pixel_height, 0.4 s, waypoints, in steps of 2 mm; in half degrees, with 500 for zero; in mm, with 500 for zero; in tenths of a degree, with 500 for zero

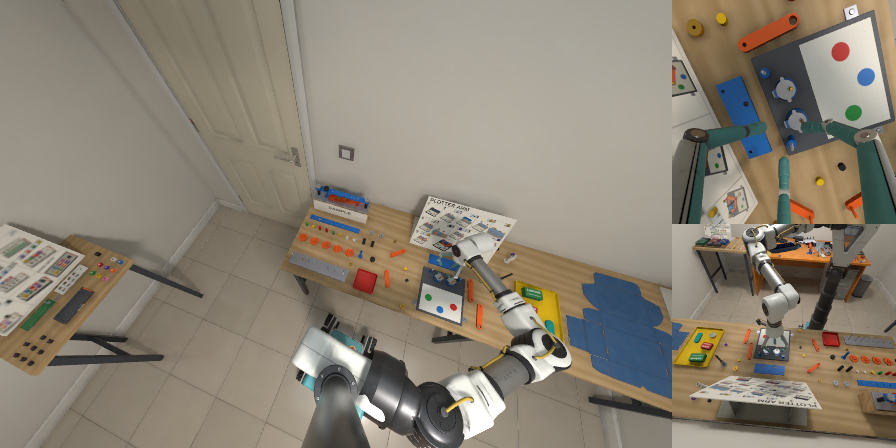R 548 1079 363, 1 100 0, -94 1 -34, 53, tips 0 -33 199, 28 16 199, -29 17 199. Base. Camera 1995, 0 87 50, 100 1 0

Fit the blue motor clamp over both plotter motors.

R449262458500595500501t500501500i499501500m500501500 B500499500
